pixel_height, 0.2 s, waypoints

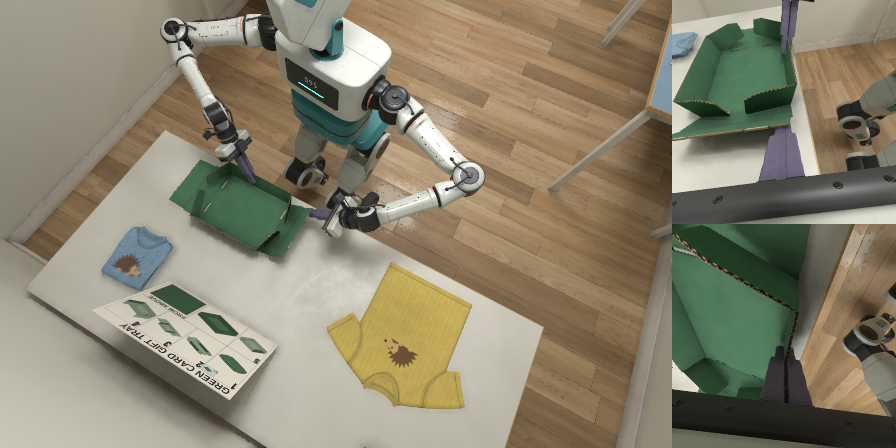R -273 1163 627, 33 83 -45, 46 27 85, 2. L -55 1133 482, -67 65 35, 47 0 88, 0. Base. Camera 1196, 2 93 36, 100 -3 0

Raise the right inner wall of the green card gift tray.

R252178032501500501498 L307209076500500500500 B500500500
